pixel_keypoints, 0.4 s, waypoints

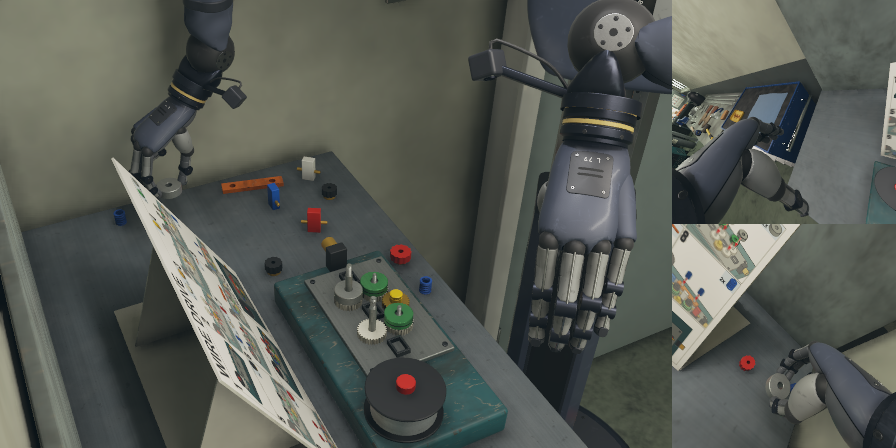R -268 -65 1292, -1 78 63, -81 36 -47, 32, tips 15 22 124, 23 69 125, 6 68 125, -10 42 56, -22 41 51. L 192 58 734, 0 78 62, 26 -60 76, 96, tips 15 12 123, 21 -106 124, 4 -106 125, -13 -107 122, -28 -104 102. Camera 1739, 0 -78 -62

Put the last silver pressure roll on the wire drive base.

R350323443367419446351435446t501516497i499492498m500492497r500501499l500500500 L734433500
